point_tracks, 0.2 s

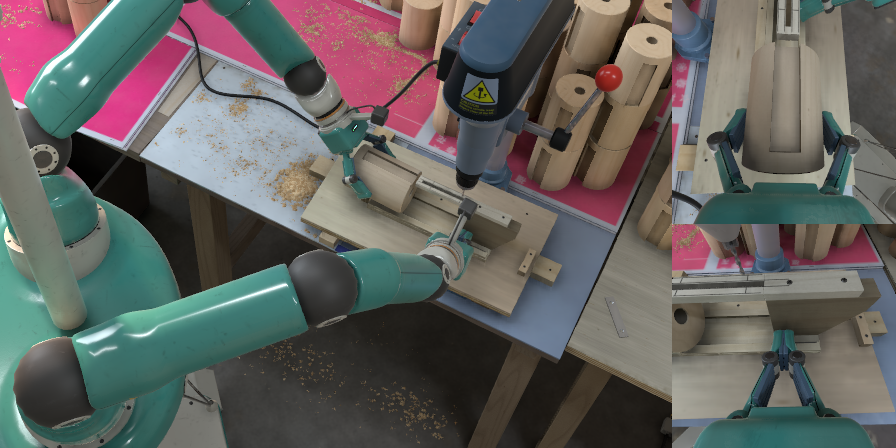R 221 26 1541, 37 -24 90, 88 41 -25, 0. L 74 -84 1589, 55 72 43, -48 69 -54, 83. Camera 1282, 5 -59 -81
0: (444.1, 256.7, 1.433)
1: (456.7, 235.5, 1.543)
2: (467.2, 240.2, 1.538)
10: (340.0, 124.9, 1.538)
11: (362.8, 195.5, 1.561)
12: (389.2, 157.7, 1.617)

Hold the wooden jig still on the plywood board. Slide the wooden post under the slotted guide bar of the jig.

0: (443.6, 257.5, 1.438)
1: (456.0, 236.6, 1.548)
2: (466.5, 241.4, 1.543)
10: (343.6, 127.3, 1.539)
11: (367.9, 195.9, 1.564)
12: (391.7, 161.6, 1.615)
